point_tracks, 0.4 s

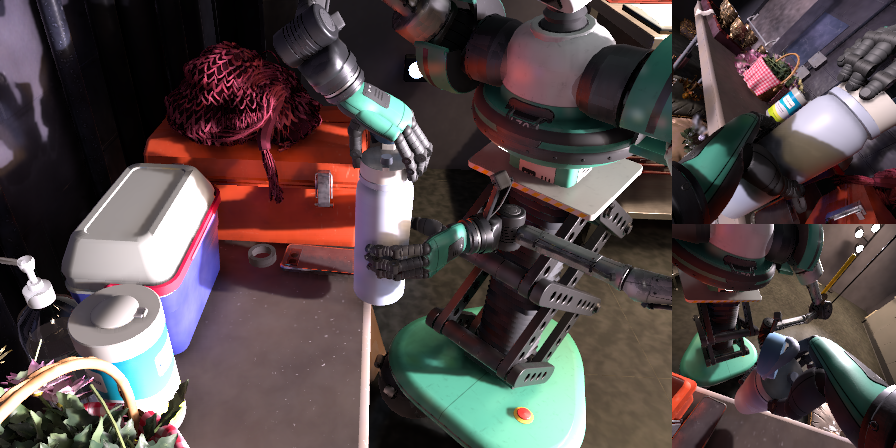R 71 -93 791, 2 71 70, 99 10 -13, 69, tips 13 8 125, 21 93 127, 4 92 126, -12 90 122, -28 91 108. L 75 18 871, -95 -17 27, 32 -56 77, 81, tips 15 3 124, 20 -93 126, 3 -93 125, -13 -94 122, -28 -93 108. Camera 661, 0 -82 -58
0: (387.0, 88.5, 0.707)
1: (353.3, 158.1, 0.797)
2: (413.4, 163.0, 0.786)
3: (0.013, 0.008, 0.125)
4: (0.021, 0.093, 0.127)
5: (0.004, 0.092, 0.126)
6: (-0.012, 0.090, 0.122)
7: (-0.028, 0.091, 0.108)
10: (454.7, 247.7, 0.838)
11: (388.3, 217.0, 0.910)
12: (372.3, 252.6, 0.832)
13: (0.015, 0.003, 0.124)
14: (0.020, -0.093, 0.126)
15: (0.003, -0.093, 0.125)
16: (-0.013, -0.094, 0.122)
17: (-0.028, -0.093, 0.108)

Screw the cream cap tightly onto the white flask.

0: (384.0, 87.1, 0.710)
1: (360.4, 153.9, 0.806)
2: (406.8, 165.4, 0.780)
3: (0.019, 0.050, 0.116)
4: (0.019, 0.074, 0.128)
5: (0.005, 0.071, 0.123)
10: (455.1, 246.7, 0.837)
11: (387.5, 218.5, 0.903)
12: (373.9, 249.1, 0.837)
13: (0.022, -0.047, 0.119)
14: (0.021, -0.068, 0.126)
15: (0.004, -0.081, 0.124)
16: (-0.013, -0.088, 0.122)
17: (-0.027, -0.091, 0.108)
